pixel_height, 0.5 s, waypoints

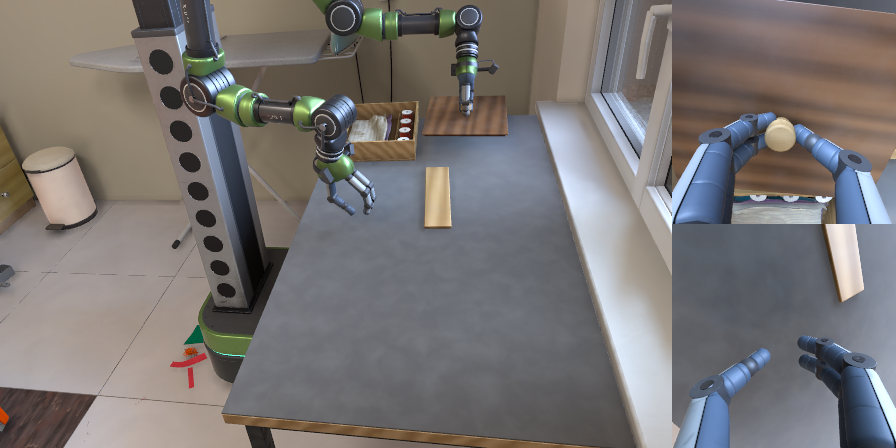R -20 667 1066, 40 92 -8, 82 -39 -43, 30, tips 0 -24 145, 12 23 147, -12 23 147. L 309 634 1494, 0 100 0, -22 0 -98, 15, tips 0 16 144, 12 -17 146, -12 -16 146. Base. Camera 729, -6 55 83, 99 11 0

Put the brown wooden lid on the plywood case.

R357206062500500500500t500500500i500500500m500501500 L392105110500494501485t500476489i500521492m500519492 B500500500
